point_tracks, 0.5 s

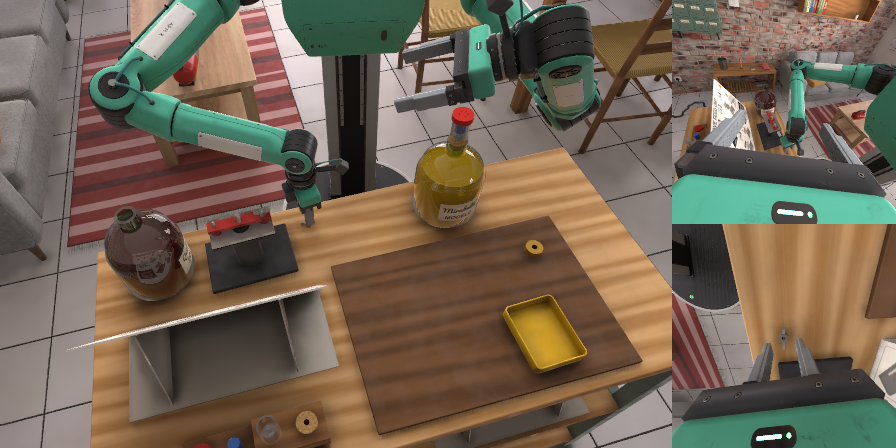R -71 -25 1169, 3 60 80, 36 74 -57, 34. L 107 -216 721, -91 11 41, 18 -78 60, 110. Base. Camera 975, -4 -59 -81
0: (301.2, 179.1, 1.073)
1: (301.9, 204.5, 1.184)
2: (309.2, 220.8, 1.154)
10: (490.8, 57.9, 0.672)
11: (410.8, 52.8, 0.760)
12: (402.6, 105.3, 0.682)
base: (0.000, 0.000, 0.000)

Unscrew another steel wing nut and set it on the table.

0: (295.7, 160.9, 1.017)
1: (305.4, 188.3, 1.129)
2: (295.9, 206.5, 1.098)
10: (490.7, 58.3, 0.672)
11: (410.7, 53.2, 0.761)
12: (402.5, 105.8, 0.682)
